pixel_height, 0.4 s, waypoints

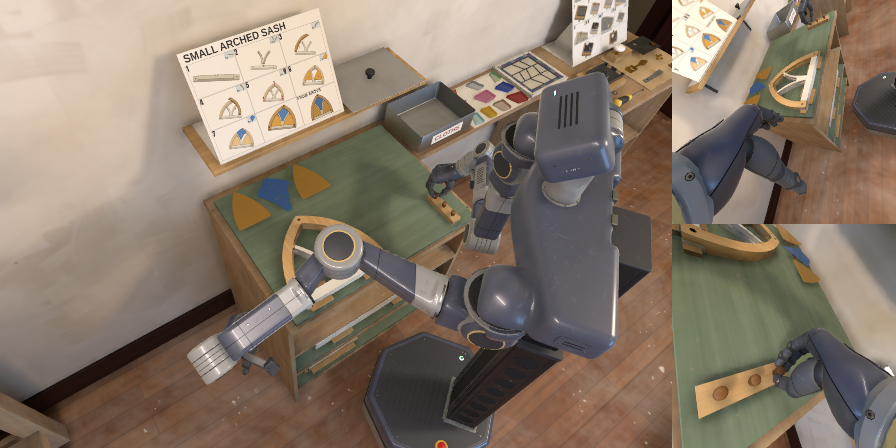R 406 1253 1033, 0 100 0, -98 0 18, 9, tips 15 34 124, 23 58 125, 6 57 126, -10 41 60, -21 40 54. L -142 1035 390, 0 100 -1, -27 -1 -96, 96, tips 15 12 123, 21 -106 124, 4 -106 125, -13 -107 122, -28 -104 102. Base. Camera 1314, 3 81 58, 100 -4 0

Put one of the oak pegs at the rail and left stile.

R438186096500500500491t500507498i499497499m499495498r500500500l500500500 L255344279 B500500500
